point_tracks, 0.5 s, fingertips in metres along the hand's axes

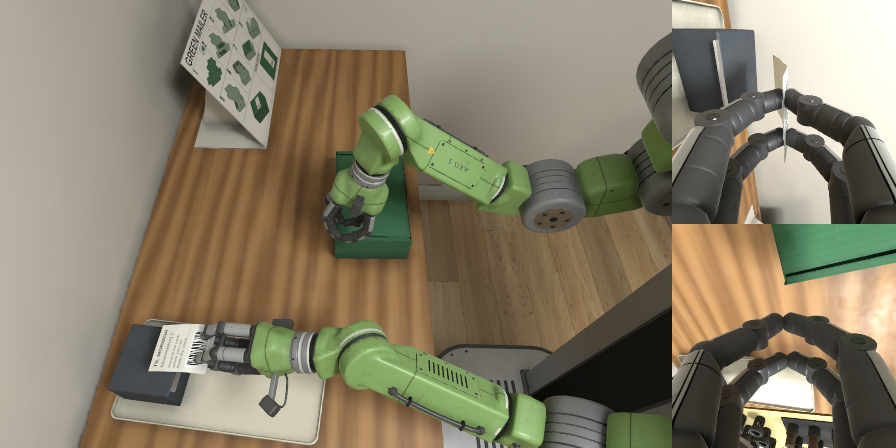R 12 7 832, -26 57 78, 94 33 7, 0, tips 19 -7 146, 18 6 146, -18 9 146, -18 -4 145. L -202 195 694, -96 4 27, -24 -56 -79, 0, tips 19 5 146, 18 -5 146, -18 -3 146, -18 7 145. Base. Camera 867, 0 -55 -83
0: (360.9, 186.1, 0.739)
1: (336.6, 224.8, 0.832)
2: (346.6, 228.3, 0.833)
3 thumb: (0.019, -0.007, 0.146)
4 index: (0.018, 0.006, 0.146)
5 middle: (-0.018, 0.009, 0.146)
6 ring: (-0.018, -0.004, 0.145)
10: (277.5, 350.2, 0.662)
11: (203.6, 345.2, 0.686)
12: (209.6, 349.4, 0.702)
13 thumb: (0.019, 0.005, 0.146)
14 index: (0.018, -0.005, 0.146)
15 middle: (-0.018, -0.003, 0.146)
16 ring: (-0.018, 0.007, 0.145)
base: (0.000, 0.000, 0.000)

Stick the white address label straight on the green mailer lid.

0: (361.1, 186.3, 0.738)
1: (336.7, 225.0, 0.831)
2: (346.7, 228.5, 0.833)
3 thumb: (0.019, -0.005, 0.144)
4 index: (0.018, 0.003, 0.144)
5 middle: (-0.018, 0.006, 0.144)
6 ring: (-0.018, 0.000, 0.144)
10: (277.8, 350.7, 0.662)
11: (203.7, 345.5, 0.685)
12: (209.6, 349.7, 0.701)
13 thumb: (0.019, -0.019, 0.131)
14 index: (0.018, 0.027, 0.124)
15 middle: (-0.018, 0.029, 0.123)
16 ring: (-0.018, -0.022, 0.126)
base: (-0.019, -0.056, 0.002)
